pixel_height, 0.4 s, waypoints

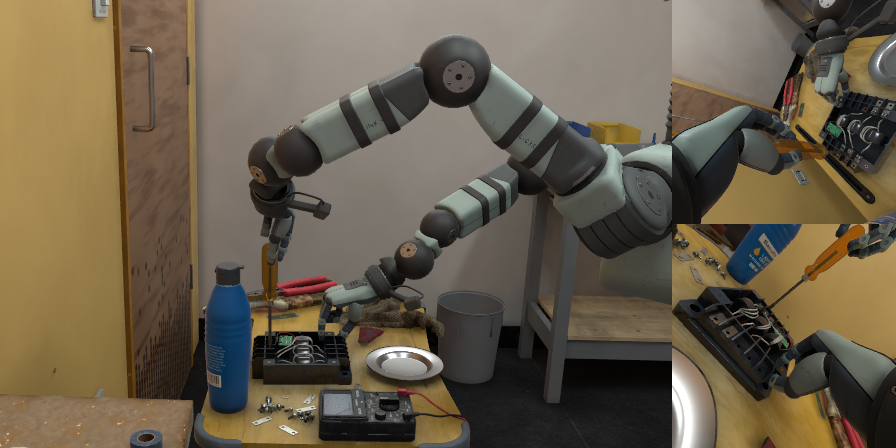R 6 535 1242, -31 95 -3, -94 -31 -14, 7, tips 13 25 104, 13 51 106, 6 38 53, -9 36 46. L -86 363 1156, -18 98 6, -15 4 -99, 16, tips 12 -24 104, 20 -51 105, 5 -56 105, -9 -36 47. Camera 566, 1 26 97, 100 -3 0

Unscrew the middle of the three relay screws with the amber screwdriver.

R328337028500500500493t503520493i505476488m500500500r500500500 L274258197500497500485t500482494i499504499m499514494r500500500
